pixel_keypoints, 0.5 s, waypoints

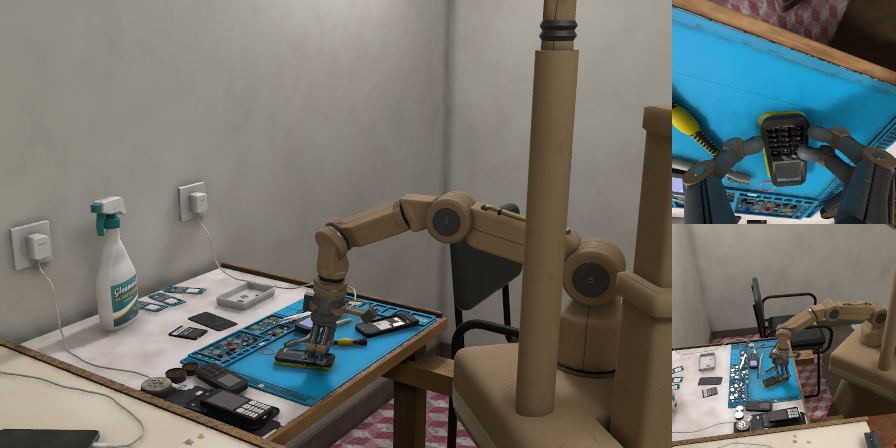R -26 242 1395, -12 95 28, -26 24 -94, 34, tips 0 -26 109, 10 28 110, -10 19 108. Camera 614, -1 -97 -26

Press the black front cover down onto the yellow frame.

R494605501487689495482702505t500507497i500489496m500499500
